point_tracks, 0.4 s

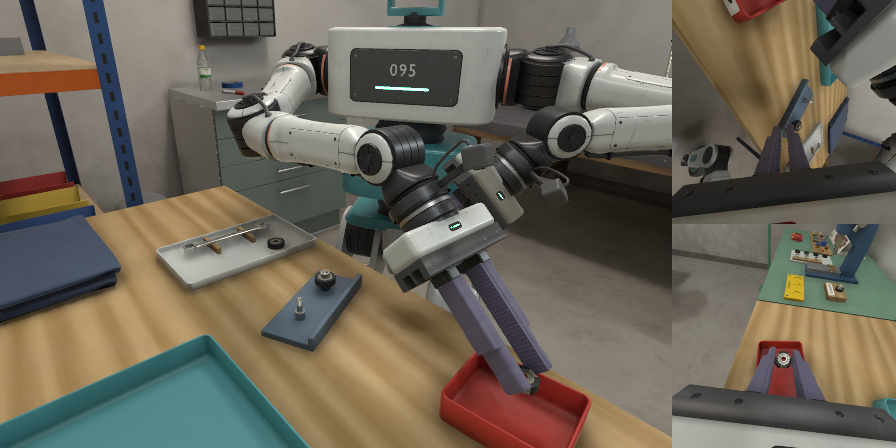R 182 142 421, 47 85 -24, -77 27 -58, 30. L 98 44 624, -74 63 23, -61 -50 -61, 12. Base. Camera 1175, 0 -91 -42
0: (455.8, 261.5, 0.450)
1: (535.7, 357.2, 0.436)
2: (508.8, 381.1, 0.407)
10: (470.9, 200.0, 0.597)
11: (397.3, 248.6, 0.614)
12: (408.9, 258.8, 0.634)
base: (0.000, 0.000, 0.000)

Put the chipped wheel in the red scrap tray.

0: (450.5, 280.1, 0.457)
1: (527.1, 376.3, 0.441)
2: (505.0, 397.1, 0.416)
10: (470.9, 200.0, 0.597)
11: (397.9, 249.1, 0.615)
12: (408.4, 258.3, 0.633)
